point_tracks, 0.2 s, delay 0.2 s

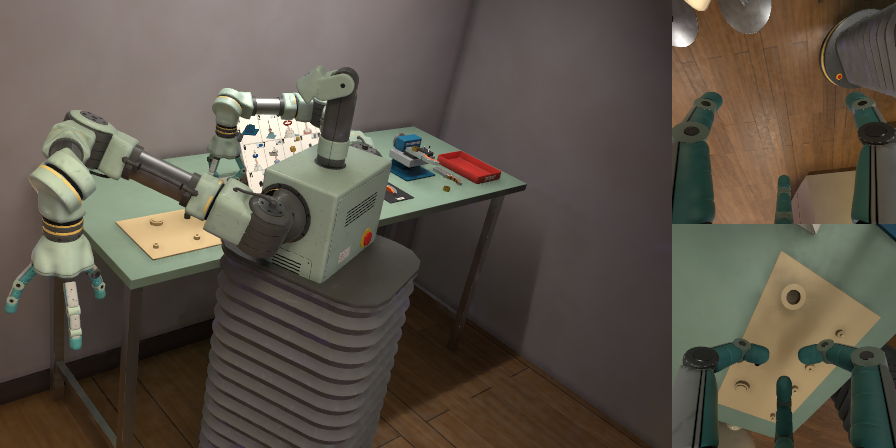R -338 -123 2078, -18 87 46, 62 46 -63, 36, tips 0 -26 133, 22 13 132, -22 13 133. L -451 146 1172, -17 88 45, 47 -33 82, 142, tips 0 82 147, 71 -41 147, -71 -41 147. Base. Camera 987, 18 -88 -45
0: (223.7, 143.0, 2.022)
1: (214.5, 176.8, 2.095)
2: (224.4, 184.9, 2.060)
3: (0.000, -0.026, 0.133)
4: (0.022, 0.013, 0.132)
5: (-0.022, 0.013, 0.133)
10: (61.9, 248.7, 1.119)
11: (98.2, 291.5, 1.239)
12: (21.1, 333.7, 1.106)
13: (0.000, 0.082, 0.147)
14: (0.071, -0.041, 0.147)
15: (-0.071, -0.041, 0.147)
base: (0.000, 0.000, 0.000)

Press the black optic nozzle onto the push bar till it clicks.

0: (191.6, 163.9, 2.001)
1: (183.4, 197.6, 2.073)
2: (192.9, 205.9, 2.038)
4: (0.022, 0.013, 0.133)
10: (61.6, 249.1, 1.118)
11: (97.9, 291.8, 1.239)
12: (20.8, 334.2, 1.105)
